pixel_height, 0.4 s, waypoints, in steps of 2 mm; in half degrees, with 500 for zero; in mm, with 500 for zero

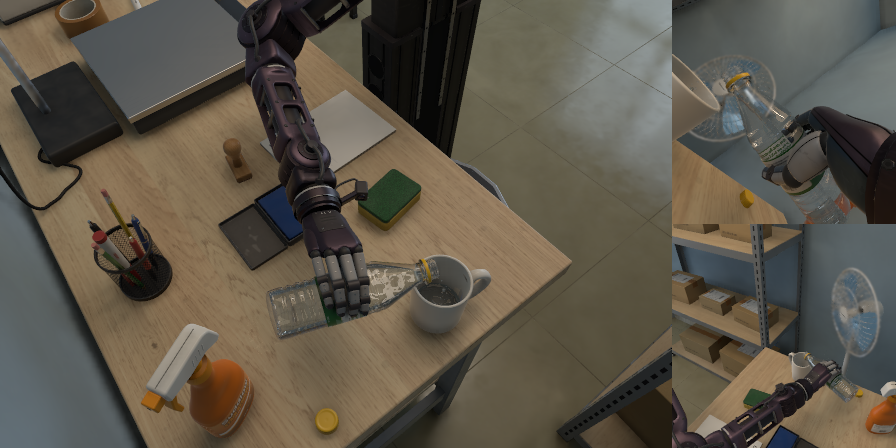R -15 581 272, 10 63 -77, 33 -75 -57, 49, tips 16 12 104, 16 75 106, 3 71 105, -11 71 102, -23 70 92. Camera 1601, -5 83 55, 100 6 0

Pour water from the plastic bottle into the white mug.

R350298511499500503486t501544482i500482500m501482496r500495500l500499500
